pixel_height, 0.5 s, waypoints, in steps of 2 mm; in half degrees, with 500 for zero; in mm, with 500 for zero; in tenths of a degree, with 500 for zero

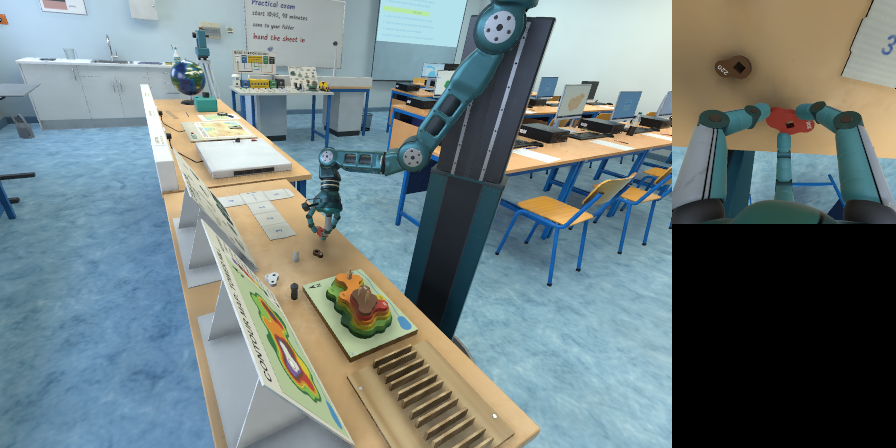R -8 565 958, -12 99 7, -18 -9 98, 36, tips 0 -28 152, 22 13 152, -23 13 151. Base. Camera 1407, 3 49 87, 100 -7 0

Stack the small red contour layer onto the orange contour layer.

R323233429517415520486t500503499i494497498m506497498 B500500500
